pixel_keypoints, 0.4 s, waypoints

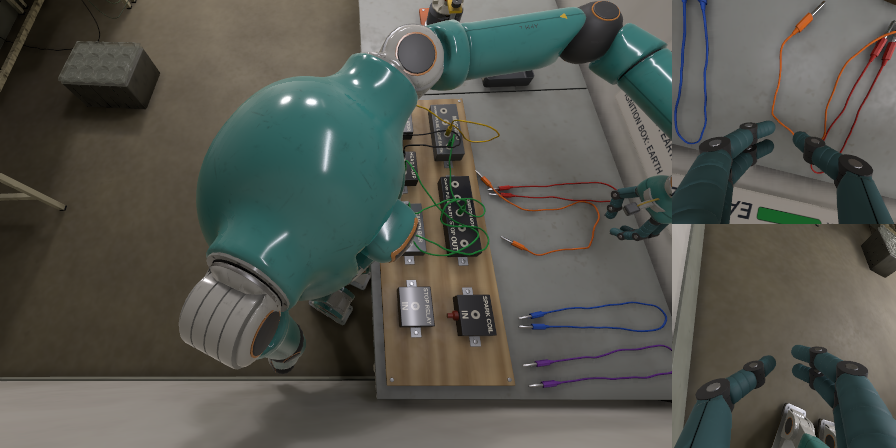R -276 391 1173, -50 -9 86, 6 -100 -7, 17, tips 0 -18 145, 12 16 146, -12 16 146. L 604 -6 693, 5 36 93, -25 -90 36, 19, tips 0 18 146, 12 -18 147, -12 -18 147. Base. Camera 1580, -5 -36 -93

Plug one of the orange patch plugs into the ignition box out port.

R435679500424668500424649500t500500500i500500501m500500501 L818458486763490483773500493t500490496i500509497m500508497 B500500500
